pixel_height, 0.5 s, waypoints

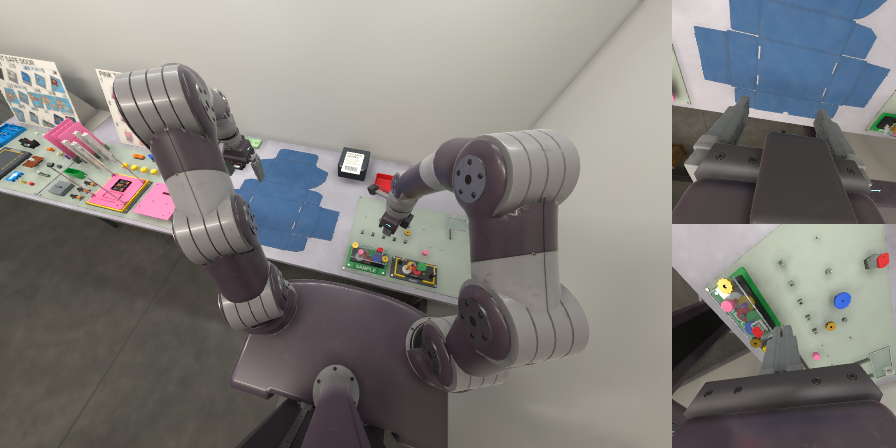R 166 629 335, -1 100 0, 56 0 83, 2. L -288 540 495, 0 100 0, 97 0 -24, 94. Base. Camera 753, 0 87 50, 100 0 0

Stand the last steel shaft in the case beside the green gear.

R430262105499500499499 L245172212500500500500 B500500500
